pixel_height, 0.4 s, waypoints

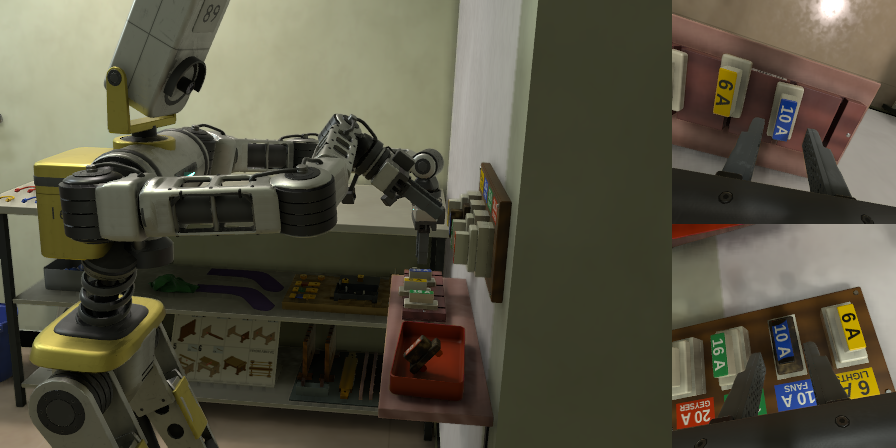R 180 300 1206, 81 58 -9, 11 0 99, 39. L 205 487 1514, 0 100 0, 4 0 100, 39. Camera 576, 1 27 96, 100 -2 0

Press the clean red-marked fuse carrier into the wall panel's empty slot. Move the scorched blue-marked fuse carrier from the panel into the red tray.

R435208274500500500500 L421256085500500500500
